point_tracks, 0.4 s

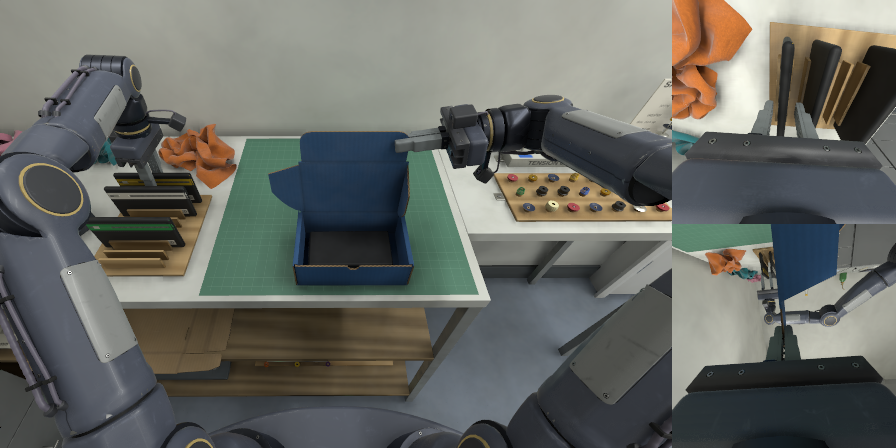R 111 -136 541, -99 11 13, 0 75 -66, 2. L -403 -102 713, -10 65 75, 0 75 -66, 30. Base. Head 0 49. Camera 1378, 0 -66 -76
0: (475.1, 132.0, 0.526)
1: (400.0, 138.6, 0.549)
2: (401.8, 146.3, 0.534)
10: (133.2, 129.7, 0.623)
11: (148.7, 184.5, 0.696)
12: (157.3, 169.5, 0.729)
base: (0.000, 0.000, 0.000)
head: (-0.002, 0.854)

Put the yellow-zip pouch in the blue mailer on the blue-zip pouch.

0: (475.1, 132.0, 0.526)
1: (400.0, 139.3, 0.548)
2: (401.6, 146.4, 0.535)
10: (132.8, 129.5, 0.622)
11: (150.3, 181.1, 0.703)
12: (155.3, 172.3, 0.722)
